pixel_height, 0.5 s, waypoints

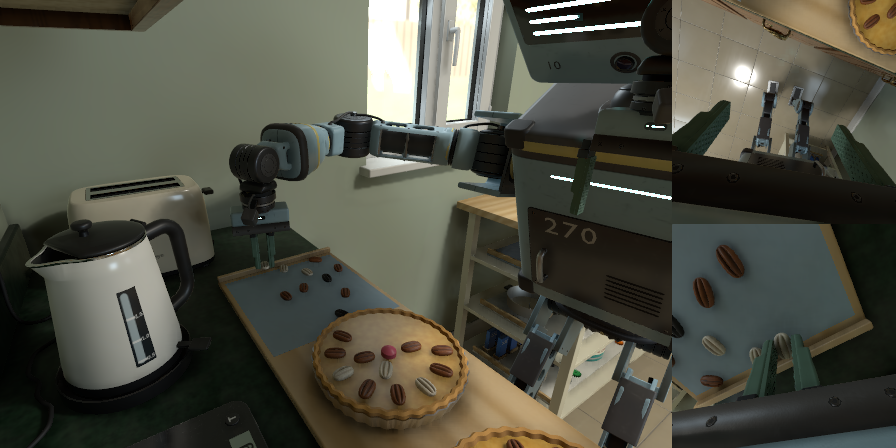R -154 362 700, 0 100 1, -97 1 -24, 17. L 352 162 417, 0 100 0, -63 0 78, 110. Base. Camera 413, 0 37 93, 100 1 0

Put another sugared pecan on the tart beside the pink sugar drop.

R326282078500519501483 L633216251 B500500500
